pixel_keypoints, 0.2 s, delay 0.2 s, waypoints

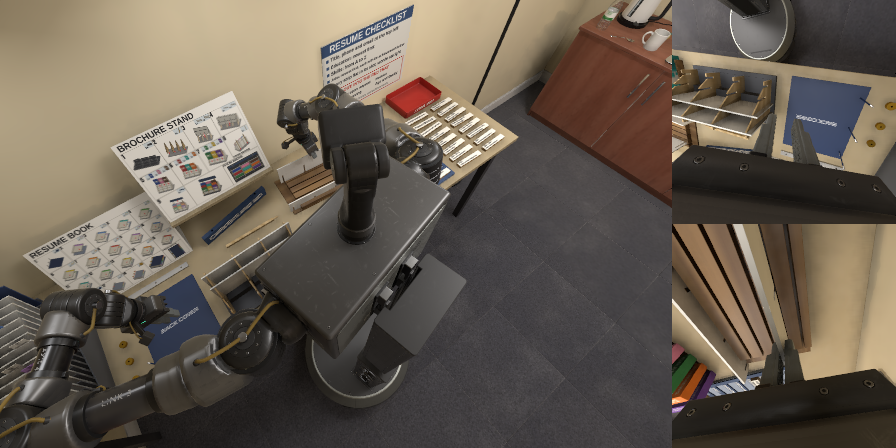R -99 -308 1384, 25 35 90, -52 -74 43, 5. L -479 268 903, 24 33 91, -83 56 1, 22. Base. Camera 1184, -3 -49 -87

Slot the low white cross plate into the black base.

R462320376473353388472351385 L301632500 B500500500
